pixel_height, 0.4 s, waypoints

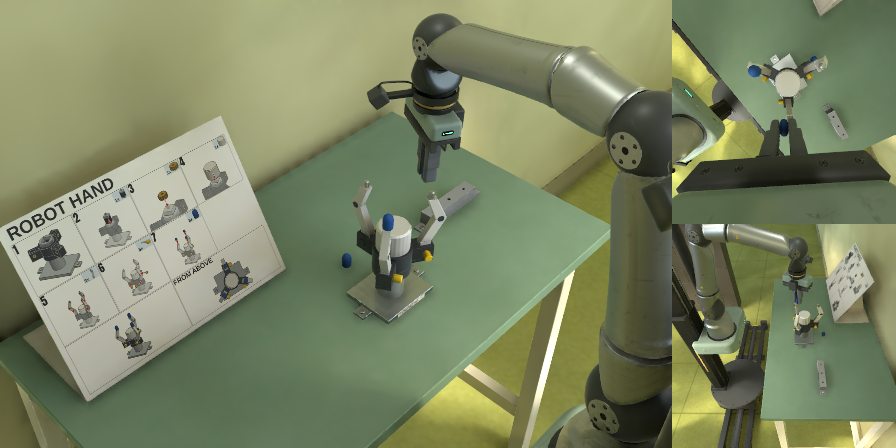R 146 802 1058, -1 100 -1, -30 0 96, 12. Base. Camera 1073, 0 65 76, 100 0 0

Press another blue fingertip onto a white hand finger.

R431177244501503500488 B500500500
